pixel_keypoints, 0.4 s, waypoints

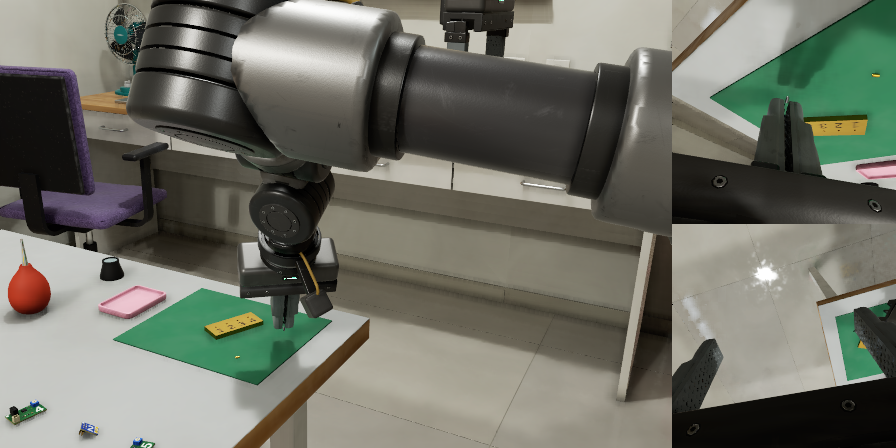R 168 -161 831, -1 95 32, -52 27 -81, 110. L -66 116 854, -10 69 72, -98 5 -19, 2. Camera 1223, 1 -95 -32

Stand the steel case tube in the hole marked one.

R644148500 L461580477434638498455634502
